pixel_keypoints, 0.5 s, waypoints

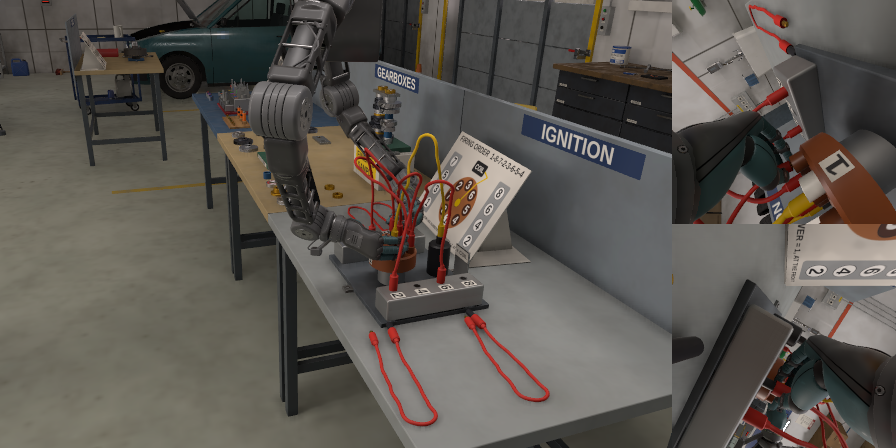R 158 4 1541, -65 41 -64, 76 29 -59, 12, tips 7 32 124, 24 58 126, 4 60 125, -13 56 123. L 149 52 1349, 87 0 49, -44 -44 78, 8, tips 7 -34 123, 23 -56 125, 3 -59 124, -14 -56 122. Base. Camera 1500, 2 -92 -39

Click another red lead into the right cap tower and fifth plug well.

R581473501553497499560501503t513540481i495476489m501490495r501493497 L518535504560530502564537507t512466485i497517493m501508496r501506497 B500500500
